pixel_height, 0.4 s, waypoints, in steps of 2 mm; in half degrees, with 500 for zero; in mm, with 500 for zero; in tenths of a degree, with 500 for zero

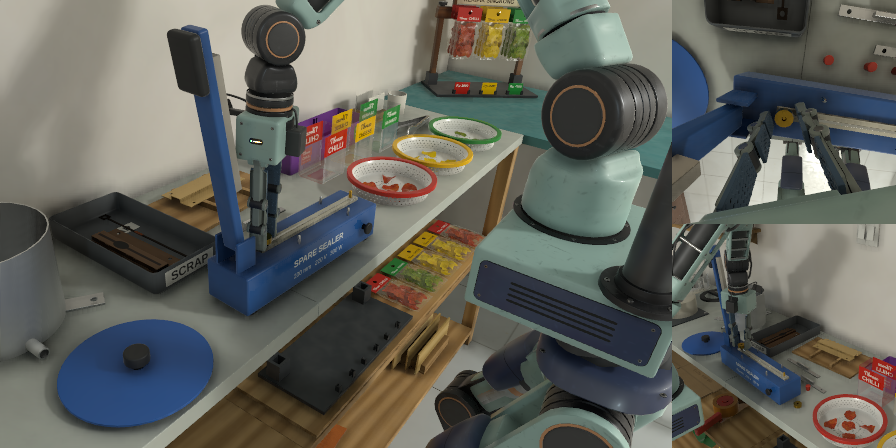R -80 421 726, -3 100 -4, 23 5 97, 34. Base. Camera 1307, 3 49 87, 100 -7 0

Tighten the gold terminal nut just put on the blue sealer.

R262229443500510500500 B500500500
